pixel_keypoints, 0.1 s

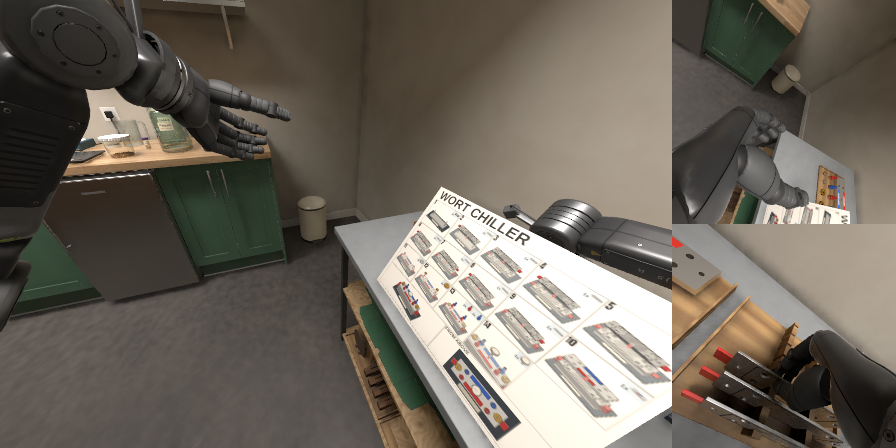R 490 146 525, 1 85 52, 96 -15 24, 0, tips 16 41 123, 23 53 125, 6 53 124, -10 40 62, -21 40 56. L -107 -159 362, 80 4 60, 60 3 -80, 84, tips 15 3 124, 21 -96 125, 4 -96 125, -13 -97 122, -28 -98 106. Base. Head 1 18. Camera 476, 0 -85 -53

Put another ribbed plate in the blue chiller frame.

R734530500t506539476i495478488m499481488r500500497l500500498 L344310501446336507423366496t500499500i500500500m500501500r500500500l500500500 B500500500
